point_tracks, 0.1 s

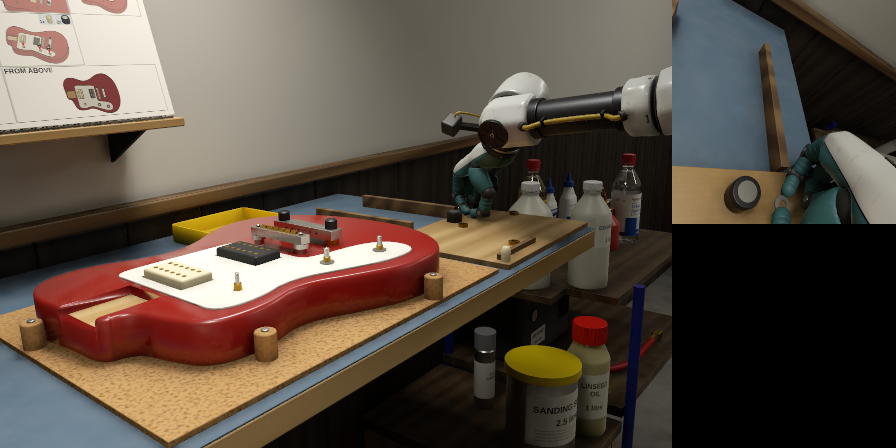R 228 -9 1064, 4 97 24, -31 -22 92, 3, tips 18 33 106, 19 59 108, 7 44 66, -10 40 59, -21 40 53. Base. Camera 258, -4 -97 -24
0: (471.9, 146.5, 1.036)
1: (474.4, 219.4, 1.054)
2: (467.4, 216.5, 1.075)
3: (0.018, 0.033, 0.106)
4: (0.019, 0.059, 0.108)
5: (0.007, 0.044, 0.066)
6: (-0.010, 0.040, 0.059)
7: (-0.021, 0.040, 0.053)
base: (0.000, 0.000, 0.000)

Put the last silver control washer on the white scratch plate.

0: (471.5, 138.1, 1.033)
1: (473.7, 211.1, 1.052)
2: (467.6, 208.7, 1.071)
3: (0.018, 0.036, 0.105)
4: (0.019, 0.054, 0.106)
5: (0.007, 0.044, 0.065)
6: (-0.010, 0.041, 0.058)
